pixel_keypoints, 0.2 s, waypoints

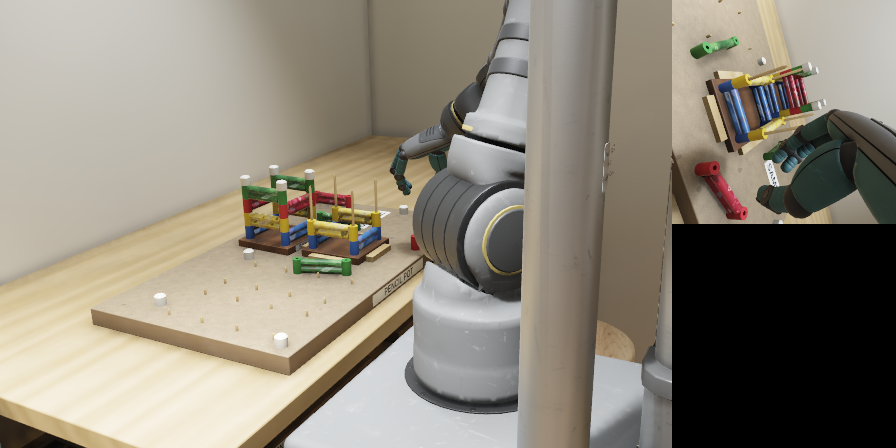R 126 -54 1157, 3 74 67, -97 -13 19, 24, tips 13 21 104, 17 58 105, 4 58 106. Base. Camera 1230, -5 -95 -31

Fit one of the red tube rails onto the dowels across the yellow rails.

R584347507595451502566446502t500500500i500500500m500500500 B500500500
